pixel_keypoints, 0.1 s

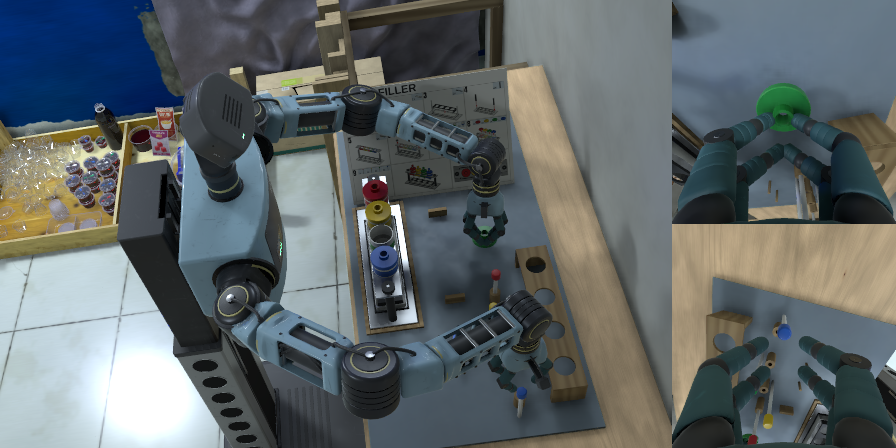R 353 289 1532, 13 60 79, -94 34 -10, 30, tips 18 -23 131, 19 23 131, -19 24 131, -19 -24 131. L 347 30 1865, 9 79 61, 97 6 -22, 15, tips 18 14 130, 19 -17 131, -19 -5 127, -19 5 127. Base. Camera 1601, -14 -60 -79

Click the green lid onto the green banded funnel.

R684677500691716500670728500t500500500i500500500m500500500r500500500 L645432473648496475639496473t500480491i500532484m500519489r500481489 B500500500
